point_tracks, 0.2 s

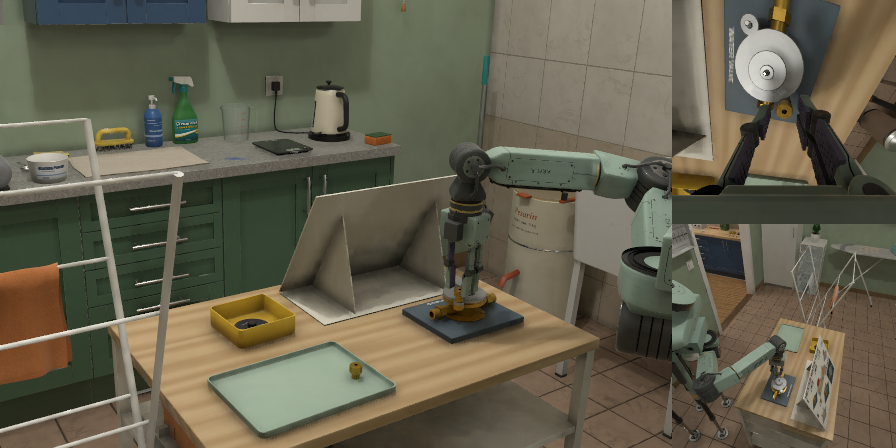R 249 116 1505, -2 95 31, 71 24 -66, 34. Base. Camera 681, 3 -95 -31
0: (463.7, 224.3, 1.467)
1: (448.2, 277.3, 1.522)
2: (470.3, 285.0, 1.487)
base: (0.000, 0.000, 0.000)

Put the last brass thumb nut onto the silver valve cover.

0: (464.5, 216.7, 1.457)
1: (447.6, 269.9, 1.513)
2: (470.5, 277.7, 1.480)
